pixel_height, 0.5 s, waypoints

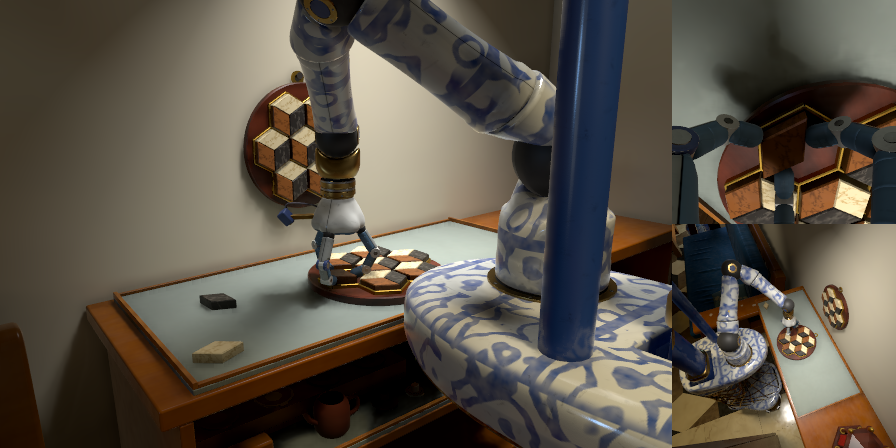R -4 339 921, -2 100 1, 41 -1 91, 40, tips 0 -28 133, 24 14 133, -24 14 133. Base. Camera 374, -1 25 97, 100 3 0

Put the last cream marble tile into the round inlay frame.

R338267054499500500507t500497500i503501500m497502500 B500500500
